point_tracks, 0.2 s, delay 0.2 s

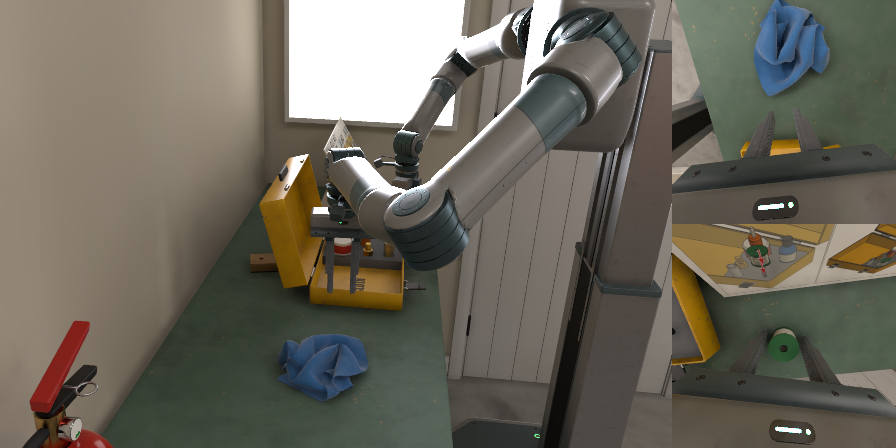R 203 9 1881, -2 92 38, 37 -35 86, 63. L 11 128 1287, -3 92 38, -100 -3 1, 35. Base. Camera 738, 3 -92 -38
0: (404.1, 188.5, 1.836)
1: (397.9, 230.7, 1.846)
2: (405.4, 221.2, 1.917)
10: (342.3, 231.7, 1.241)
11: (327.3, 284.2, 1.287)
12: (353.6, 285.1, 1.286)
base: (0.000, 0.000, 0.000)

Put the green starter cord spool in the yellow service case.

0: (404.4, 189.3, 1.836)
1: (398.8, 230.2, 1.855)
2: (404.5, 223.0, 1.909)
10: (342.2, 231.6, 1.241)
11: (327.2, 284.1, 1.287)
12: (353.5, 285.0, 1.287)
